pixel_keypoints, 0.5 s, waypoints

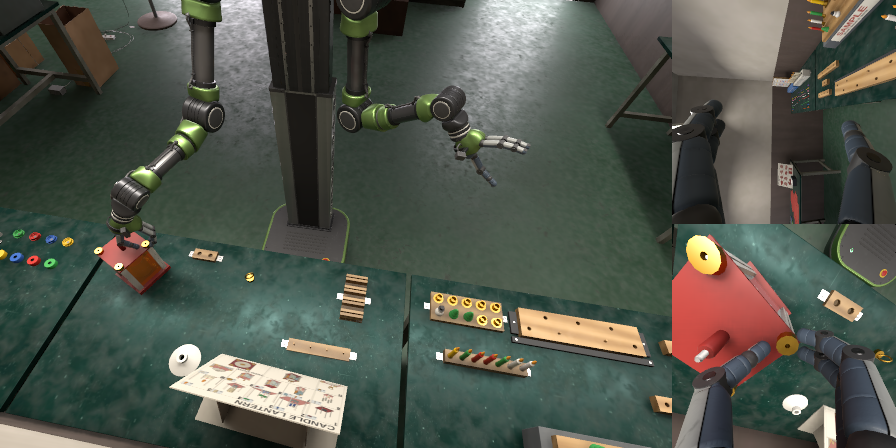R -644 64 1151, 2 57 82, 92 -33 21, 29, tips 0 -24 145, 12 22 146, -12 22 147. L 467 -159 946, 78 59 -22, -14 50 86, 126, tips 0 75 145, 12 -74 147, -12 -74 147. Base. Camera 1176, 3 -58 -81

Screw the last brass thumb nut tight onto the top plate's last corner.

R290497501303530502314524500t500508500i500492500m500496499 L631377500654436500684385500 B500500500
